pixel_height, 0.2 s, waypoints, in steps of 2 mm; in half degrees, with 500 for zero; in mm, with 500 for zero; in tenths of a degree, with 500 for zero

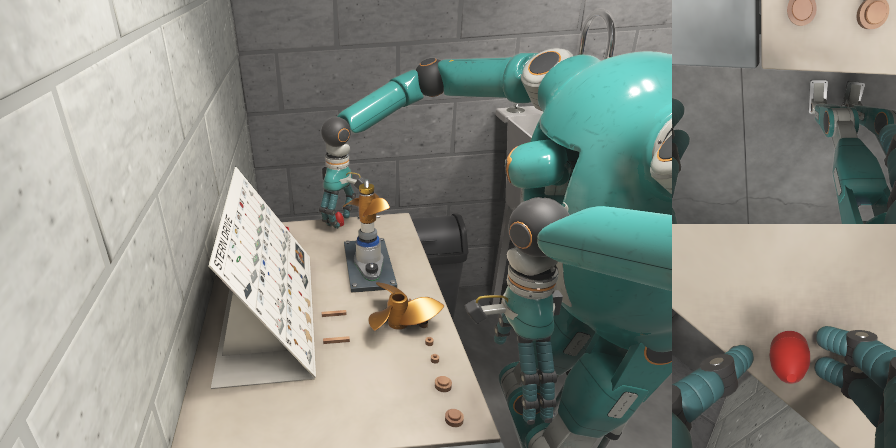R -24 633 1210, -1 100 -1, -59 -1 -81, 42, tips 0 -30 145, 12 29 146, -12 29 146. L 231 546 547, 0 100 0, -5 0 100, 126, tips 0 75 145, 12 -74 147, -12 -74 147. Base. Camera 1453, -3 47 88, 100 5 0

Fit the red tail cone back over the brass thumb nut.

R339217409500500500499t500501500i500499500m500499500 L517370453 B500500500
